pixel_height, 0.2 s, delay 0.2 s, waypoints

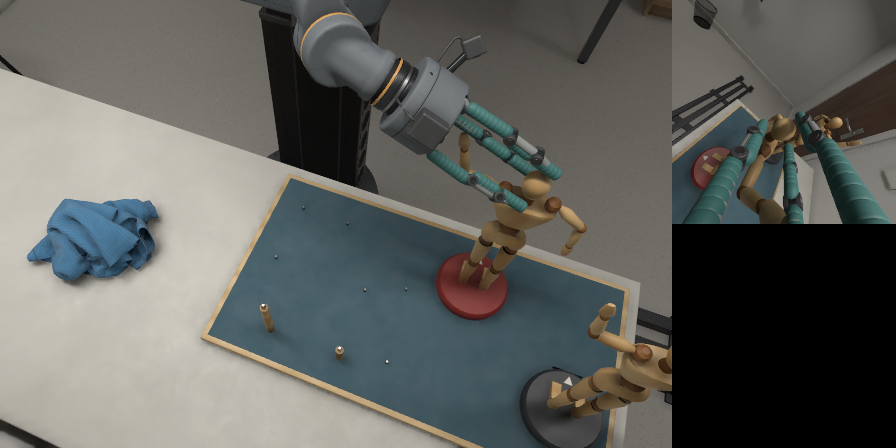R 251 526 360, 84 42 -34, 39 -91 -16, 50. Base. Camera 891, 1 87 49, 100 -1 0

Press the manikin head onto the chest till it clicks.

R500157389501500502505 B500501500
